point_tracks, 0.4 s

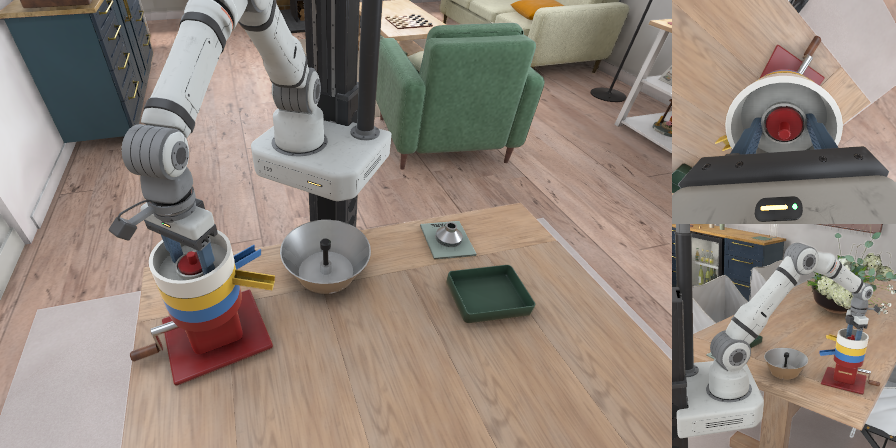R -252 67 729, 0 75 66, -88 -31 35, 62. Base. Camera 756, 0 -75 -66
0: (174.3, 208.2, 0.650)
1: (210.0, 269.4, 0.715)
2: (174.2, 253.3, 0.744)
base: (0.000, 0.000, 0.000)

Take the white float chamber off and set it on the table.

0: (171.5, 199.3, 0.639)
1: (206.7, 261.7, 0.704)
2: (172.9, 246.8, 0.731)
